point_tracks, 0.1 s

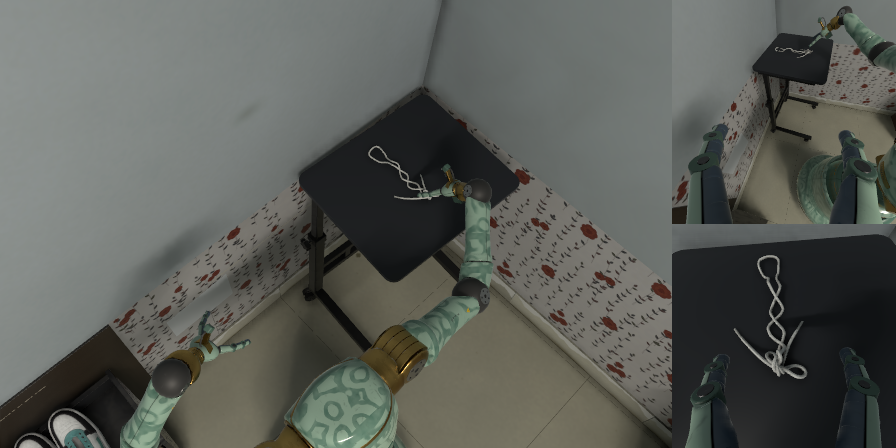R 258 -103 1720, -47 -16 87, 77 -55 32, 83, tips 0 -50 96, 0 49 97. L -217 207 1297, 43 -38 82, 82 54 -18, 83, tips 0 50 96, 0 -49 97. Camera 2291, 4 -47 -88
0: (462.6, 189.1, 1.616)
1: (418.9, 194.3, 1.704)
2: (447.5, 173.6, 1.737)
3: (0.000, -0.050, 0.096)
4: (0.000, 0.049, 0.097)
10: (188.4, 360.8, 1.198)
11: (246.3, 342.4, 1.287)
12: (204.9, 312.9, 1.306)
13: (0.000, 0.050, 0.096)
14: (0.000, -0.049, 0.097)

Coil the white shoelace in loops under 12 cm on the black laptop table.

0: (460.8, 189.5, 1.623)
1: (419.4, 193.3, 1.712)
2: (442.7, 175.8, 1.741)
3: (0.000, -0.038, 0.096)
4: (0.000, 0.037, 0.097)
10: (188.4, 360.9, 1.198)
11: (246.3, 342.4, 1.287)
12: (204.8, 312.9, 1.306)
